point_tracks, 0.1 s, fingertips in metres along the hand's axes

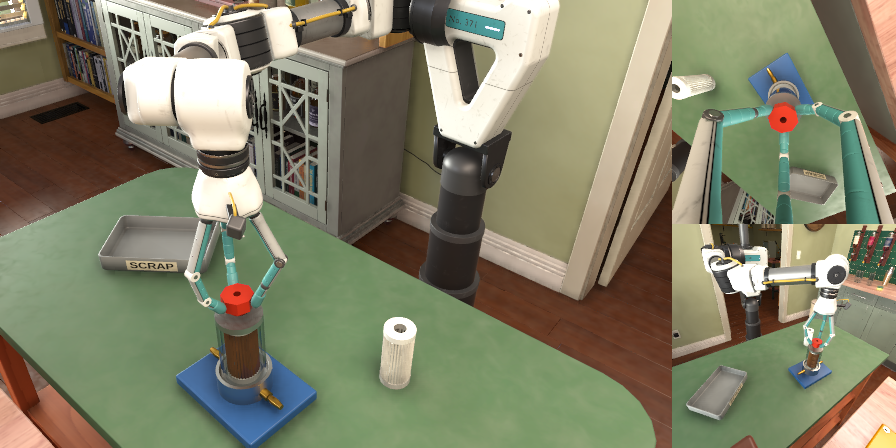R -136 100 817, -2 83 56, -97 -15 19, 38, tips 0 -26 199, 21 13 200, -22 13 199. Camera 744, 2 -83 -56
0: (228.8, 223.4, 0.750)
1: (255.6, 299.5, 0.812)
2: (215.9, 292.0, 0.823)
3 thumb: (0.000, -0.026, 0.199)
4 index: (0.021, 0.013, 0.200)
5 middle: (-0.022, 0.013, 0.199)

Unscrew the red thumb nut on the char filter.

0: (229.2, 222.2, 0.751)
1: (251.4, 290.9, 0.825)
2: (220.6, 298.3, 0.811)
3 thumb: (0.000, -0.013, 0.196)
4 index: (0.004, 0.001, 0.194)
5 middle: (-0.005, 0.003, 0.194)
